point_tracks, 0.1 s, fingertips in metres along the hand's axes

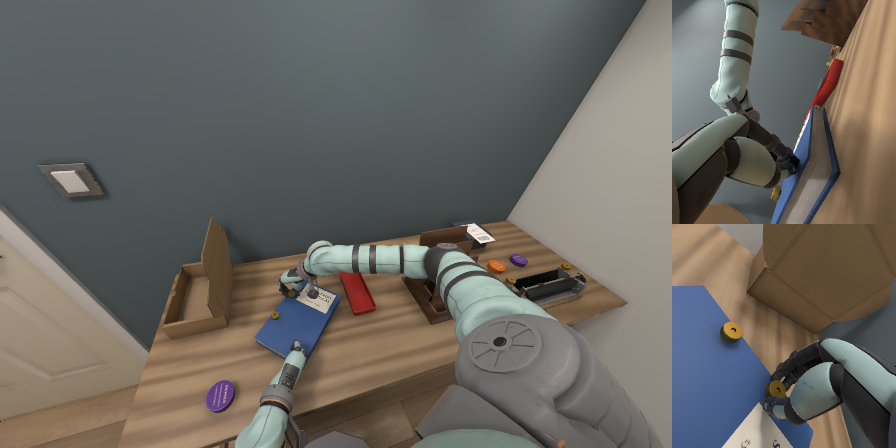R -138 216 695, -5 79 61, -96 -20 19, 15, tips 12 24 104, 20 52 105, 5 52 105. L -102 322 566, -17 14 97, -42 88 -21, 0, tips 11 -39 102, 18 -43 106, 3 -42 106. Base. Camera 645, 5 -79 -61
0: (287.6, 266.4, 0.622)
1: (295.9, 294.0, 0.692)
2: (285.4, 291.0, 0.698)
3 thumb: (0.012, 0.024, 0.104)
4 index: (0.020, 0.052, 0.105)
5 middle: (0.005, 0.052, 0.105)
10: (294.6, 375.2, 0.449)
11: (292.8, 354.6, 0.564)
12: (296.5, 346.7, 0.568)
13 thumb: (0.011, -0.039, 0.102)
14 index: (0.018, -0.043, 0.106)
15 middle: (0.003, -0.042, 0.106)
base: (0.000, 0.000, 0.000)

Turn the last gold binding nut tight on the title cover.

0: (287.2, 266.6, 0.622)
1: (296.0, 293.7, 0.693)
2: (284.6, 291.7, 0.697)
3 thumb: (0.012, 0.023, 0.104)
4 index: (0.020, 0.054, 0.105)
5 middle: (0.006, 0.054, 0.105)
10: (294.4, 375.6, 0.452)
11: (292.5, 355.4, 0.566)
12: (296.2, 347.5, 0.571)
13 thumb: (0.013, -0.041, 0.102)
14 index: (0.017, -0.035, 0.103)
15 middle: (0.004, -0.037, 0.104)
